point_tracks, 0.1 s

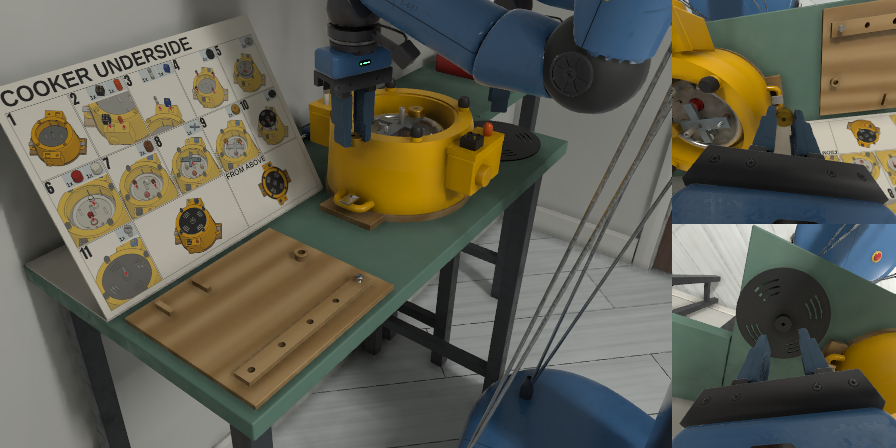R 300 -229 1180, 0 84 54, -12 54 -83, 42. L 23 -126 891, 0 84 54, -83 30 -47, 23. Base. Camera 520, 0 -84 -54
0: (506.3, 34.2, 1.115)
1: (495.4, 92.9, 1.206)
2: (498.6, 105.5, 1.154)
10: (352.8, 47.3, 0.827)
11: (338.9, 136.1, 0.881)
12: (364.0, 128.9, 0.901)
base: (0.000, 0.000, 0.000)

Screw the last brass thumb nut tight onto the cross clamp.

10: (369.5, 29.8, 0.858)
11: (362.8, 115.2, 0.917)
12: (372.2, 111.1, 0.929)
